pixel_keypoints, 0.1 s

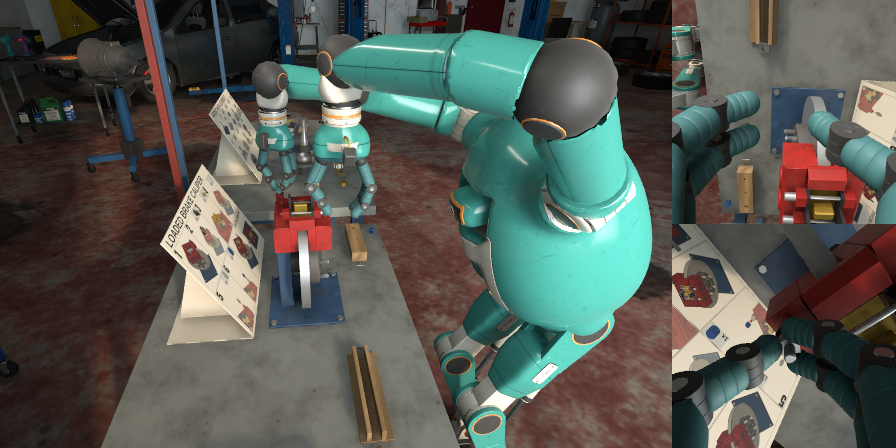R -135 -90 957, 0 87 49, 87 24 -43, 0, tips 0 -10 144, 12 7 146, -12 9 146. L 9 -29 707, 0 87 49, -100 5 -8, 30, tips 0 24 145, 12 -23 147, -12 -23 147. Base. Camera 686, -1 -87 -49

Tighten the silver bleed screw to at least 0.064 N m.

R438365501441439501443442500t500509495i500491497m500492497 L504372500489474499520472500t500500500i500500500m500500500 B500500500
